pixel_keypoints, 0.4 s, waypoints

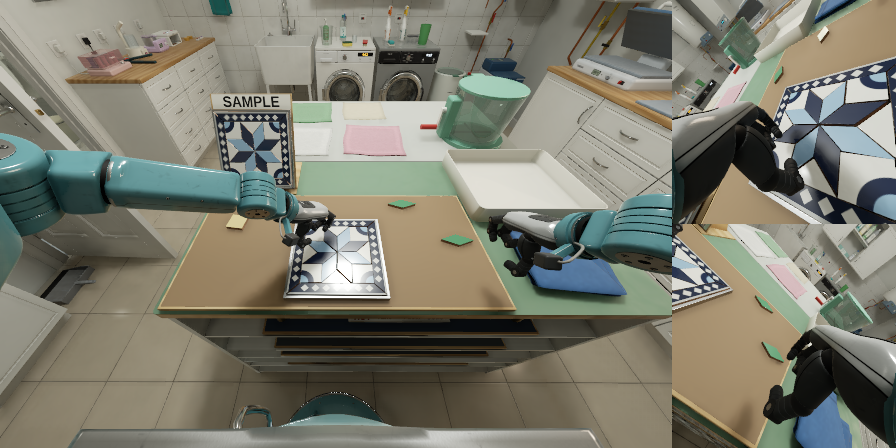R 331 61 457, 0 66 75, -1 -75 66, 30, tips 16 16 107, 16 78 107, 6 44 74. L -49 35 580, 3 68 73, -71 53 -46, 24, tips 17 -20 107, 16 -74 108, 7 -43 74. Base. Head 0 49. Camera 509, 0 -66 -75

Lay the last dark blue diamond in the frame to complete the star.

R699483502667561497653527506t500500500i500500500m500500499 L421476417426539425443520434t500499500i500500500m500499499 B500500500 E499500
